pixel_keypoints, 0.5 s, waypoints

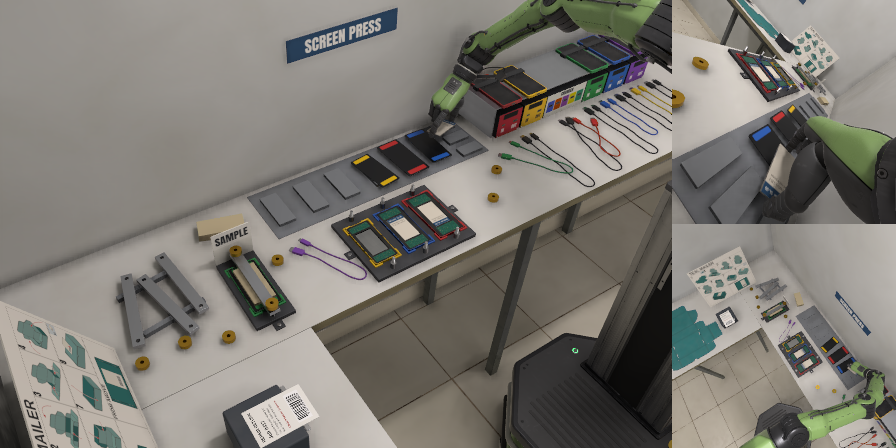R 286 -264 1801, -13 65 75, -68 50 -54, 49, tips 15 3 124, 15 91 126, 6 44 67, -10 42 59. Base. Camera 1128, -1 -71 -70

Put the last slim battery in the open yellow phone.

R607310437593363435593380432t500506500i500494500m500500501r500500500 B500500500
